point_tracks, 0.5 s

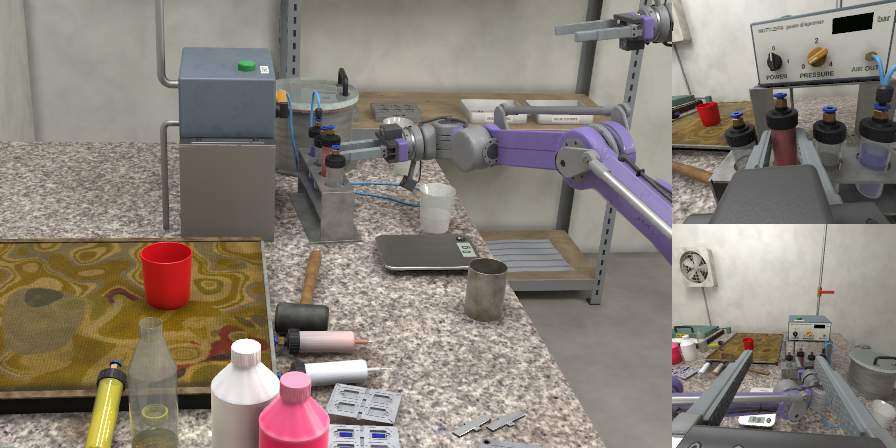R 423 -342 1747, -98 13 -14, -17 -31 93, 80. L -6 -134 1846, -96 14 -25, -29 -40 87, 30. Camera 755, 4 -92 -40
0: (633.3, 25.3, 1.764)
1: (582.0, 35.9, 1.701)
2: (559.7, 28.6, 1.794)
10: (391.6, 145.2, 1.876)
11: (328.2, 148.1, 1.868)
12: (335.6, 156.8, 1.824)

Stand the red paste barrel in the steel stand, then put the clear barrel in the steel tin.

0: (633.3, 25.3, 1.764)
1: (582.0, 35.9, 1.700)
2: (559.6, 28.6, 1.794)
10: (390.9, 154.0, 1.884)
11: (328.5, 157.9, 1.870)
12: (334.4, 165.0, 1.836)
